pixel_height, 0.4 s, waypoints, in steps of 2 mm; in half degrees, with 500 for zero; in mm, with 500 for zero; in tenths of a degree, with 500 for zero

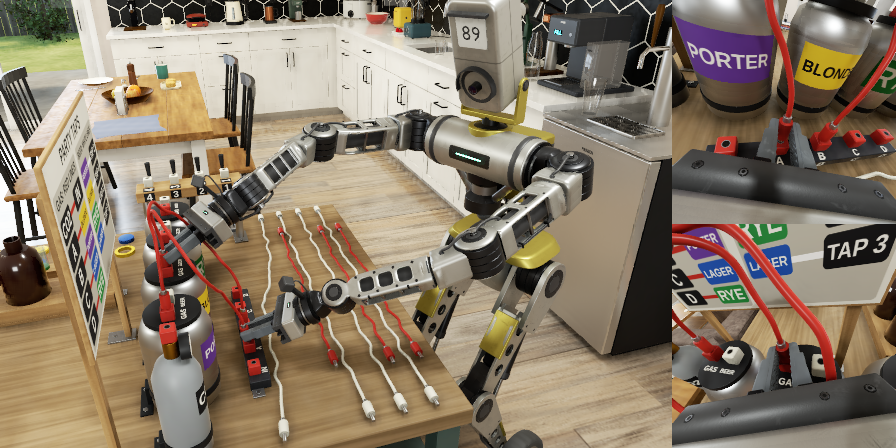R -343 530 933, -74 41 -53, -59 0 81, 16. L -197 704 908, -92 40 -1, 0 1 100, 16. Base. Camera 1535, -1 45 89, 100 2 0

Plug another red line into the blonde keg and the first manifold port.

R167254502500500500484 L250343399500499493484 B500500500
